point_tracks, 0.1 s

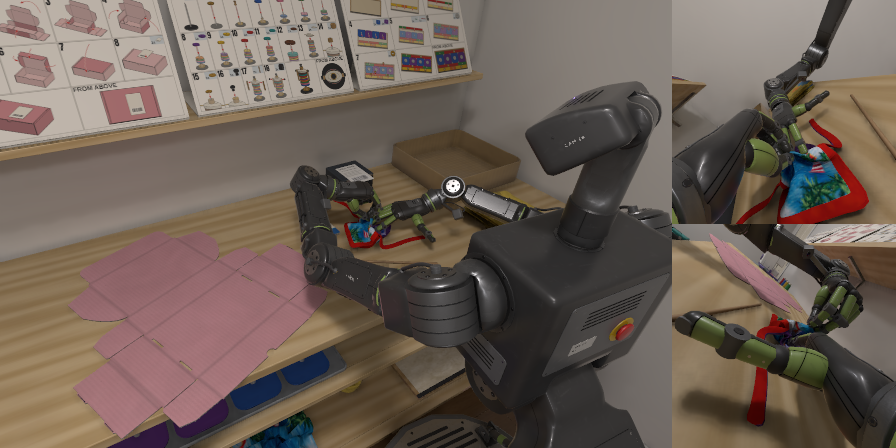R 163 39 1234, -40 79 46, -89 -24 -38, 96, tips 122 4 33, 22 115 120, 4 125 121, -13 114 119, -33 115 94. L 100 -22 1183, 44 67 60, -87 49 9, 0, tips 15 -38 124, 21 -47 114, 4 -44 115, -10 -38 58, -21 -38 55. Base. Camera 1466, 2 -82 -57
0: (410.7, 203.2, 1.179)
1: (407.2, 240.7, 1.256)
2: (373.7, 231.9, 1.212)
3: (0.122, 0.004, 0.033)
4: (0.022, 0.115, 0.120)
5: (0.004, 0.125, 0.121)
6: (-0.013, 0.114, 0.119)
7: (-0.033, 0.115, 0.094)
10: (353.2, 184.0, 1.111)
11: (367.6, 216.8, 1.184)
12: (373.8, 213.3, 1.182)
13: (0.015, -0.038, 0.124)
14: (0.021, -0.047, 0.114)
15: (0.004, -0.044, 0.115)
16: (-0.010, -0.038, 0.058)
17: (-0.021, -0.038, 0.055)
base: (0.000, 0.000, 0.000)

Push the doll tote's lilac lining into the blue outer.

0: (410.2, 203.8, 1.179)
1: (407.2, 241.2, 1.257)
2: (373.6, 232.8, 1.214)
4: (0.021, 0.113, 0.121)
6: (-0.014, 0.114, 0.119)
10: (357.0, 182.3, 1.111)
11: (371.3, 215.2, 1.184)
12: (377.5, 211.7, 1.183)
13: (0.019, -0.058, 0.117)
14: (0.020, -0.034, 0.105)
15: (0.005, -0.043, 0.114)
16: (-0.010, -0.038, 0.059)
17: (-0.020, -0.037, 0.055)
